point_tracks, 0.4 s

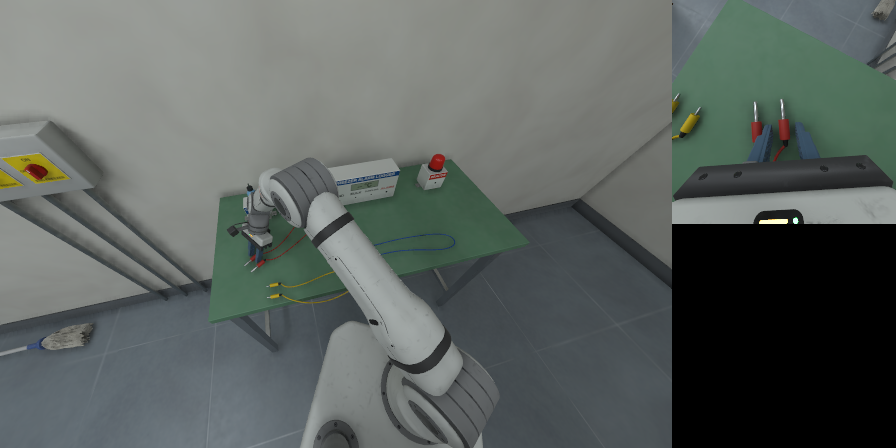R -299 117 825, -27 81 52, -76 -51 40, 32. Base. Head 16 52. Camera 736, 0 -62 -78
0: (256.6, 228.9, 0.763)
1: (258.2, 258.8, 0.815)
2: (249.6, 250.9, 0.836)
base: (0.000, 0.000, 0.000)
head: (0.280, 0.902)

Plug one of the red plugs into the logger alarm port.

0: (256.6, 229.4, 0.764)
1: (255.7, 256.7, 0.823)
2: (252.3, 253.6, 0.831)
head: (0.277, 0.902)
